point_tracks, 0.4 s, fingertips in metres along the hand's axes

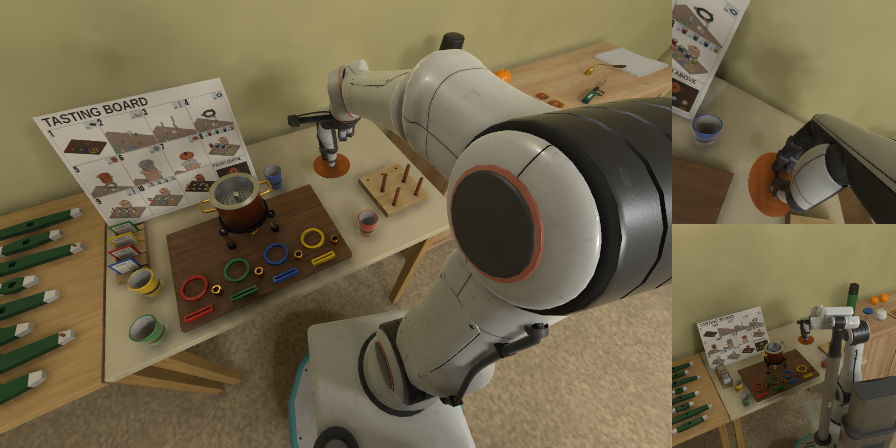R -18 -196 758, 0 57 82, -21 -80 56, 13, tips 21 45 176, 33 75 178, 9 82 178, -15 61 79, -31 60 72. Base. Camera 614, 0 -57 -82
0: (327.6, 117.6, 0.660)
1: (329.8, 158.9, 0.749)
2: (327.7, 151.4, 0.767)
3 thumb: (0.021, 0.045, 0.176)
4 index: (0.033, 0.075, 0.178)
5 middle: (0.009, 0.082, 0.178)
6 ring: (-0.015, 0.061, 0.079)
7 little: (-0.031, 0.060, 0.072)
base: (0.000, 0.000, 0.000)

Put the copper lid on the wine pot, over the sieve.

0: (327.8, 117.4, 0.659)
1: (329.6, 157.3, 0.752)
2: (328.2, 152.7, 0.763)
3 thumb: (0.022, 0.056, 0.173)
4 index: (0.032, 0.071, 0.176)
5 middle: (0.009, 0.074, 0.175)
7 little: (-0.031, 0.059, 0.072)
base: (-0.032, 0.018, 0.000)
